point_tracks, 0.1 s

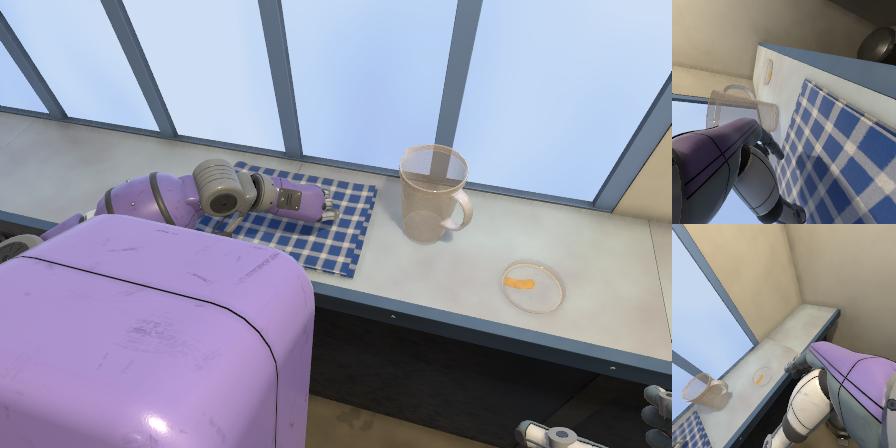R 187 138 309, -32 -9 94, 95 -4 32, 96, tips 15 -12 123, 21 106 124, 4 106 125, -13 107 122. L -40 -30 847, 23 -4 97, -96 -18 22, 43, tips 15 -7 124, 15 -87 125, 6 -44 74, -10 -40 66. Camera 677, -5 -63 -78
0: (841.9, 558.5, 0.195)
1: (535.3, 435.5, 0.290)
2: (660.4, 405.6, 0.327)
3: (0.015, -0.012, 0.123)
4: (0.021, 0.106, 0.124)
5: (0.004, 0.106, 0.125)
6: (-0.013, 0.107, 0.122)
10: (294.3, 207.6, 0.730)
11: (298.7, 204.5, 0.854)
12: (329.8, 210.2, 0.840)
13: (0.015, -0.007, 0.124)
14: (0.015, -0.087, 0.125)
15: (0.006, -0.044, 0.074)
16: (-0.010, -0.040, 0.066)

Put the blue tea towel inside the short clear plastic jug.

0: (842.3, 558.6, 0.195)
1: (535.6, 435.4, 0.290)
2: (660.7, 405.6, 0.327)
10: (295.5, 214.2, 0.744)
11: (299.6, 210.2, 0.867)
12: (330.3, 215.9, 0.853)
15: (0.006, -0.043, 0.074)
16: (-0.010, -0.040, 0.065)
